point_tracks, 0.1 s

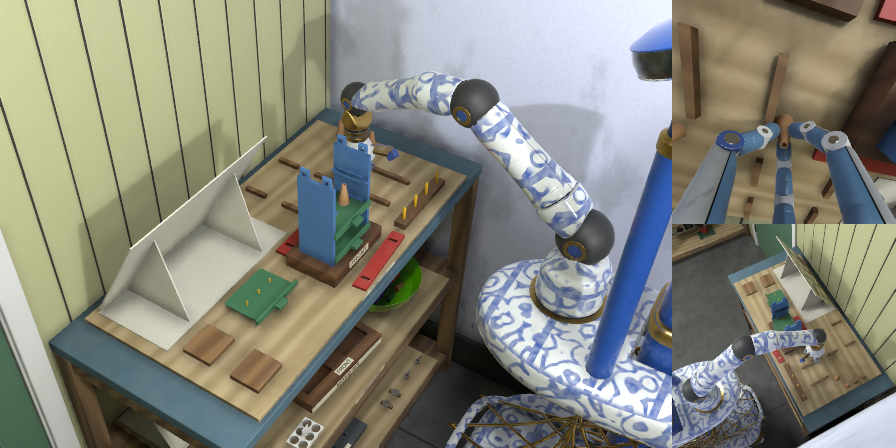R 47 -92 1963, 0 75 67, -75 44 -50, 12, tips 0 -14 147, 12 7 147, -12 7 148. Base. Camera 1290, 0 -75 -67
0: (355.1, 145.2, 1.883)
1: (359.1, 182.4, 1.971)
2: (349.5, 187.9, 1.955)
3: (0.000, -0.014, 0.147)
4: (0.012, 0.007, 0.147)
5: (-0.012, 0.007, 0.148)
base: (0.000, 0.000, 0.000)

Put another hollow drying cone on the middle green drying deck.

0: (355.0, 145.1, 1.883)
1: (357.3, 183.4, 1.968)
2: (351.3, 186.9, 1.958)
3: (0.000, -0.009, 0.144)
4: (0.005, 0.002, 0.143)
5: (-0.004, 0.002, 0.143)
